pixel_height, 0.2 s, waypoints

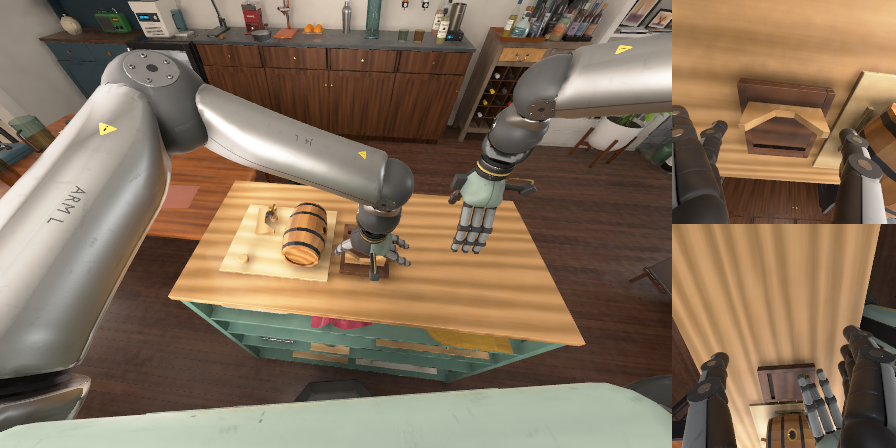R 295 433 365, 0 100 0, -11 0 -99, 126, tips 0 -75 145, 23 74 147, 0 74 147, -23 74 147. L 80 530 337, 2 97 25, -100 0 8, 126, tips 0 75 145, 23 -102 130, 0 -74 146, -23 -101 131. Base. Camera 607, 0 77 64, 100 0 0

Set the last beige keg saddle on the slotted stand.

R459220174t500500500i500500500m500500500r500500500 L363245115500486500500t500500500i500500499m500501500r500499499 B500500500
